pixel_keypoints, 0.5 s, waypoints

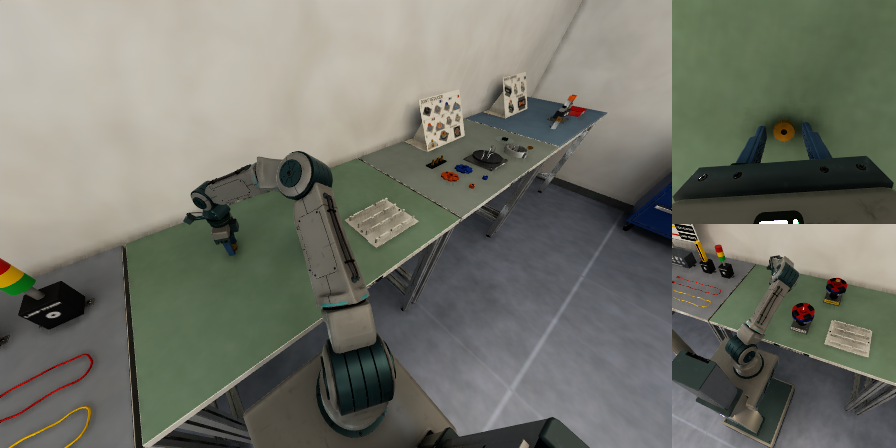R -376 80 811, -1 73 68, -25 -66 71, 50. Base. Camera 634, 0 -73 -69

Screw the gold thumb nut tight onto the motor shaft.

R385496503396538518397527489 B500500500
